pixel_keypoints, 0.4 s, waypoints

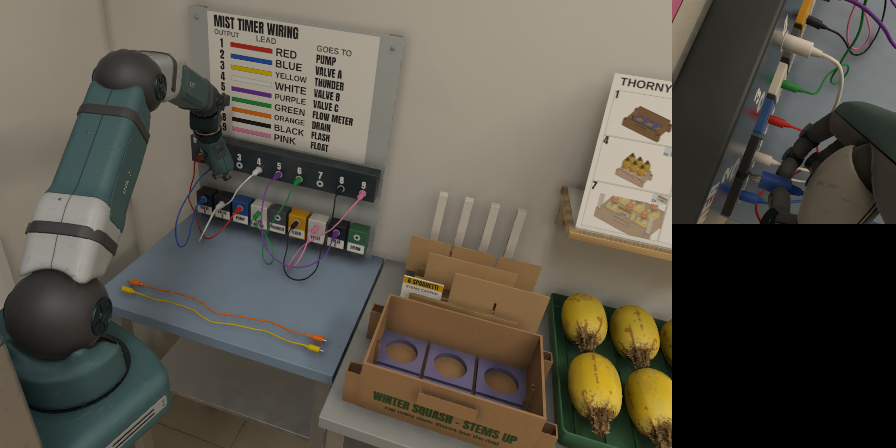R -323 -142 1278, -51 24 83, 57 81 12, 2, tips 17 34 107, 20 56 108, 7 46 62. Camera 779, 9 -85 -52

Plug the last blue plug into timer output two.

R393391506376411506379417506t501509496i501491495m500500500
